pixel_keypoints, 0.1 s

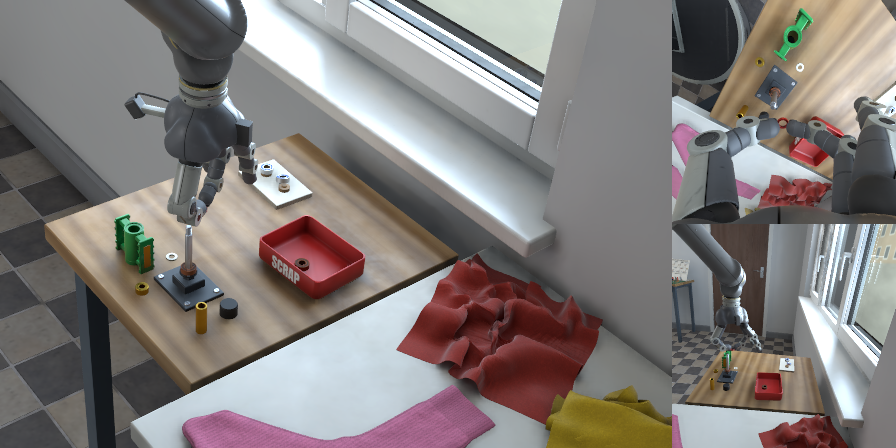R -180 -23 1452, -8 78 63, 31 -58 76, 8, tips 0 -18 158, 30 99 175, 0 13 161, -30 98 175. Base. Camera 1007, 8 -79 -60

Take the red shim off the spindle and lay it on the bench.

R386391524382500527386486523t500504498i500498501m500493496r500496501 B500500500
